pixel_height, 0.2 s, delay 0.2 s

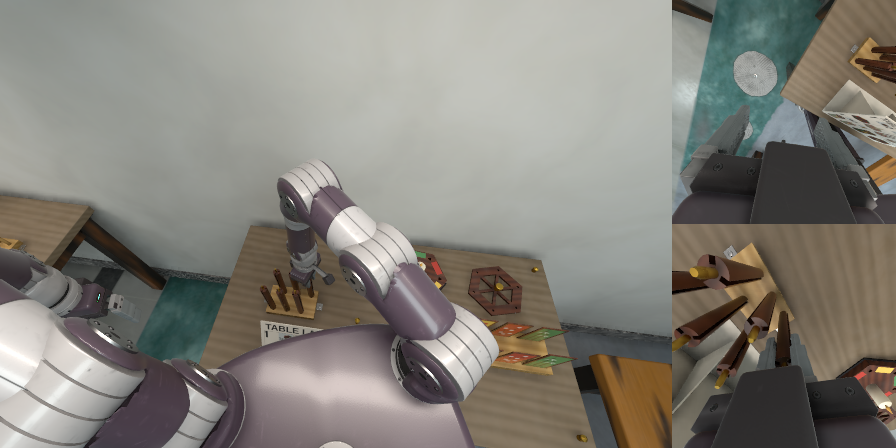R -87 859 368, 0 100 1, 46 -1 89, 21. L -479 616 172, 1 100 -1, 98 -1 21, 94. Base. Camera 1021, 0 83 56, 100 0 0

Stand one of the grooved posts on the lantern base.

R308275189500500500479 L108319406500500500500 B500500500
